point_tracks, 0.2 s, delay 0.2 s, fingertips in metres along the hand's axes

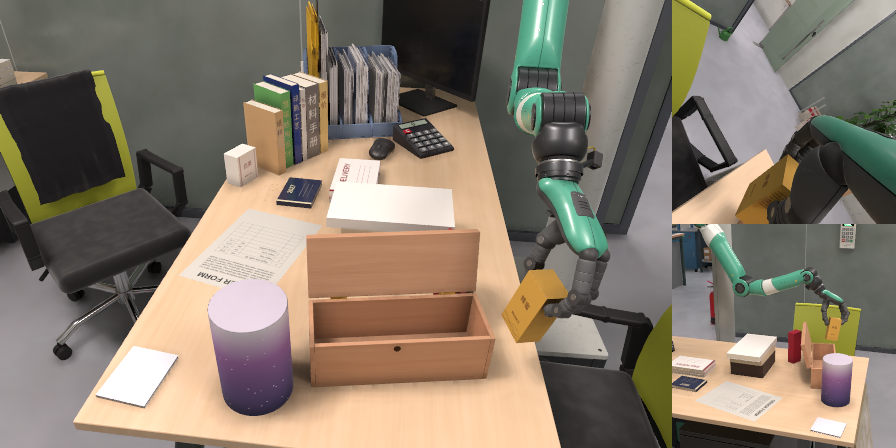R 322 103 806, -30 85 44, 27 52 -81, 55, tips 22 19 153, 30 94 155, 6 94 154. Camera 1452, 0 -83 -55
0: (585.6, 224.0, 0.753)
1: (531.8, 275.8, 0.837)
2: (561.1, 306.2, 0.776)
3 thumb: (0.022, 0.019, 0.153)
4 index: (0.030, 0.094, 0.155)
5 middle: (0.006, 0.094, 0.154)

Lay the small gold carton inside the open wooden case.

0: (579.0, 206.4, 0.745)
1: (519.7, 259.8, 0.819)
2: (549.2, 285.0, 0.780)
3 thumb: (0.022, 0.028, 0.152)
4 index: (0.030, 0.089, 0.153)
5 middle: (0.006, 0.091, 0.153)
